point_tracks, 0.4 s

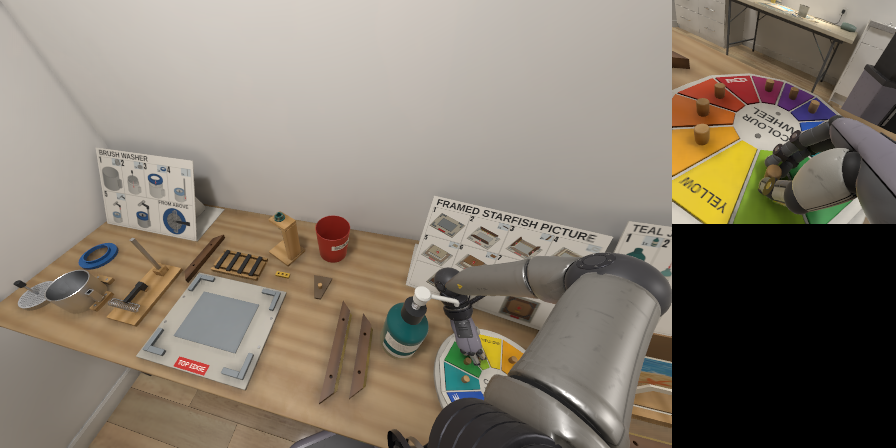R 364 325 607, 52 67 53, -19 70 -69, 8, tips 13 29 104, 20 49 106, 6 50 105, -8 32 49. Base. Camera 697, 0 -70 -71
0: (466.6, 329.6, 0.544)
1: (476.1, 344.0, 0.617)
2: (478.6, 355.8, 0.597)
3: (0.013, 0.029, 0.104)
4: (0.020, 0.049, 0.106)
5: (0.006, 0.050, 0.105)
6: (-0.008, 0.032, 0.049)
base: (0.000, 0.000, 0.000)

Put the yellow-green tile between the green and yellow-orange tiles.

0: (466.8, 329.7, 0.543)
1: (475.7, 342.3, 0.620)
2: (479.0, 357.7, 0.594)
3: (0.012, 0.024, 0.105)
4: (0.020, 0.054, 0.106)
5: (0.006, 0.056, 0.105)
6: (-0.008, 0.033, 0.050)
